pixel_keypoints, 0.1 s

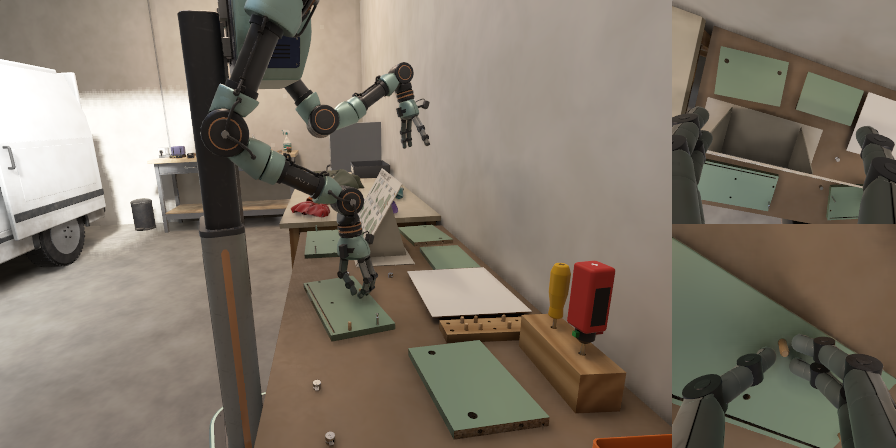R 58 169 997, 14 97 22, 77 3 -63, 12, tips 0 -16 145, 12 15 147, -12 12 146. L 282 -285 1373, 27 94 22, 27 15 -95, 126, tips 0 75 145, 12 -74 147, -12 -74 147. Base. Camera 458, -4 -97 -25

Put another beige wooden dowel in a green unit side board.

R515528499515594502528596497t500500500i500499499m500502501 L571327500589376500569379500 B500500500
